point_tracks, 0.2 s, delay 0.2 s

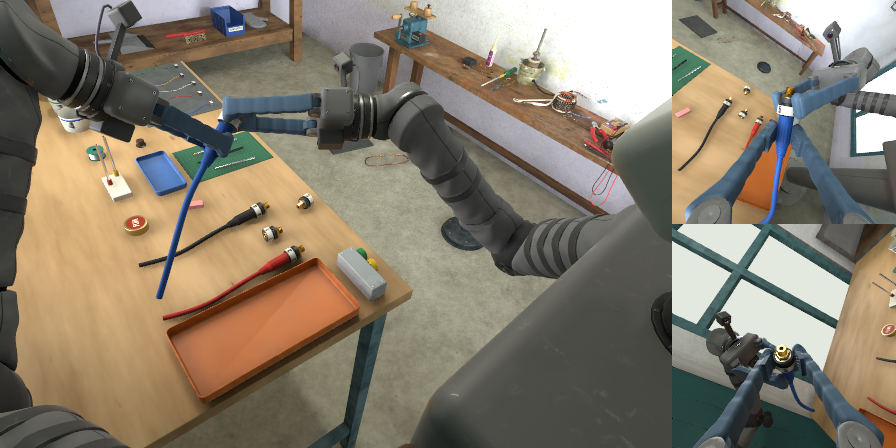R -141 -153 634, -100 1 -9, -9 16 98, 28. L -168 -114 621, 58 22 79, 75 25 -62, 20. Camera 711, 6 -72 -69
0: (320.0, 115.5, 0.645)
1: (232.6, 107.4, 0.611)
2: (237.0, 121.0, 0.658)
10: (132.2, 103.2, 0.527)
11: (221.7, 142.5, 0.609)
12: (204.9, 138.6, 0.633)

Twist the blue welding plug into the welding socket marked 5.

0: (319.4, 112.0, 0.632)
1: (232.5, 111.6, 0.624)
2: (235.8, 118.0, 0.643)
10: (132.5, 103.2, 0.527)
11: (217.7, 141.5, 0.615)
12: (209.2, 139.6, 0.627)
